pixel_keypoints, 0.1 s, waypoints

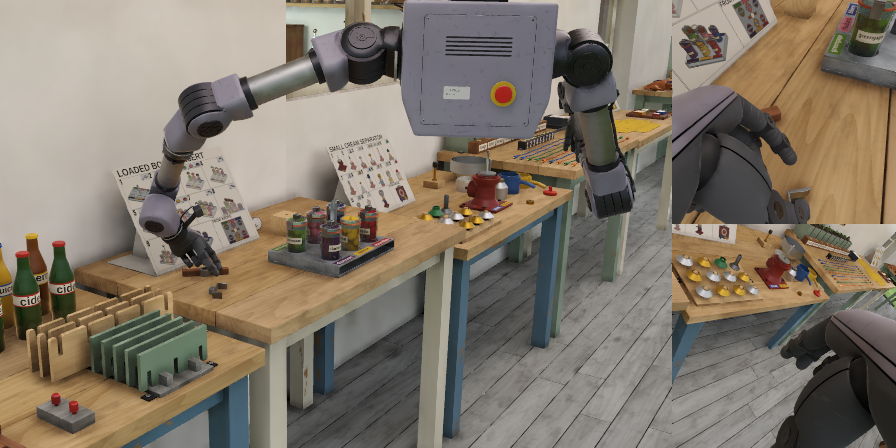R 634 -190 2121, -1 94 34, 7 -33 94, 96, tips 15 -12 123, 26 105 124, 5 106 125, -16 106 122, -40 102 103. L -298 111 1968, 56 81 18, 10 15 -98, 18, tips 15 -24 124, 22 -69 126, 5 -44 74, -11 -41 66, -27 -38 59. Base. Camera 709, 2 -96 -28

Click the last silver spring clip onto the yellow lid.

R741326500740400500731384500t500500500 L343519487373580491373576487t500499500i500500500m500500500r500500500l500500499 B500500500
